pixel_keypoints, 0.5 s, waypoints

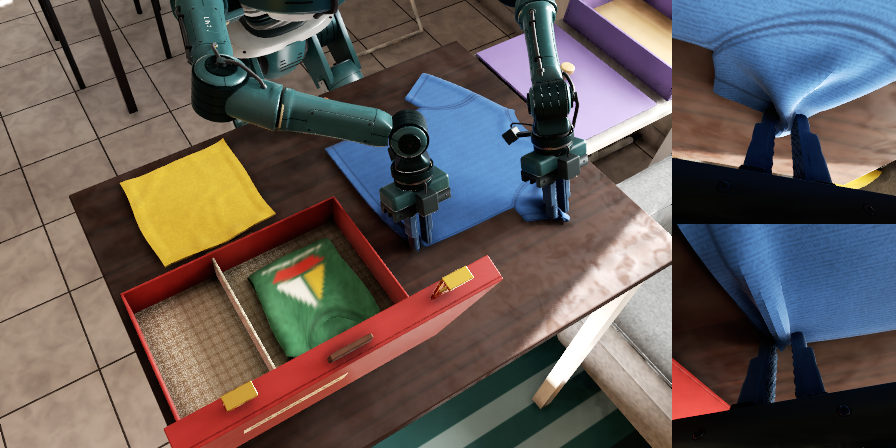R 148 25 1104, 17 80 58, 87 -40 30, 15. L 403 -29 1144, 23 84 48, 86 -41 30, 16. Base. Camera 924, 0 -59 -81

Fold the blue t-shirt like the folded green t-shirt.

R579435504578524505591515503 L715388501724472501713480503 B500500500
